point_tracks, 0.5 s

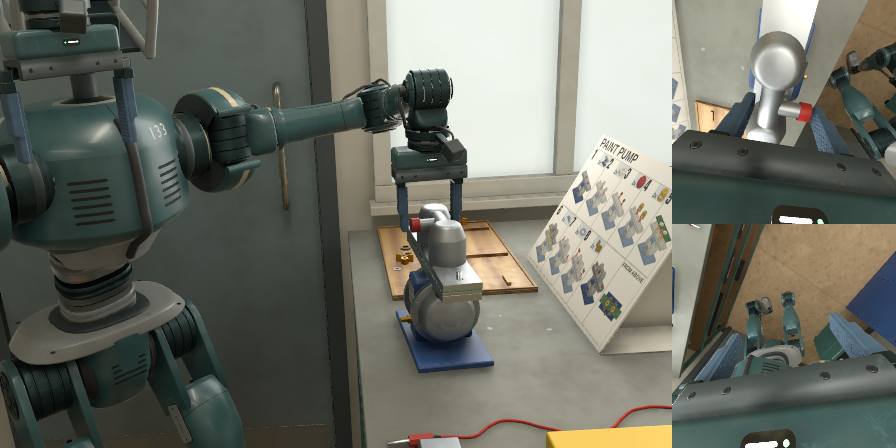R -284 -92 757, 6 95 31, -71 26 -65, 110. L 149 -4 1091, 6 94 33, -99 8 -6, 71. Base. Camera 558, -6 -95 -31
0: (58.0, 27.7, 0.719)
1: (131.3, 130.2, 0.799)
2: (18.6, 151.4, 0.714)
10: (427.4, 146.5, 1.052)
11: (400.6, 222.6, 1.089)
12: (456.6, 217.9, 1.094)
base: (0.000, 0.000, 0.000)

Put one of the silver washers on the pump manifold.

0: (57.9, 27.6, 0.719)
1: (131.2, 130.1, 0.799)
2: (18.4, 151.3, 0.714)
10: (420.1, 112.7, 1.086)
11: (406.8, 187.5, 1.117)
12: (434.8, 183.4, 1.132)
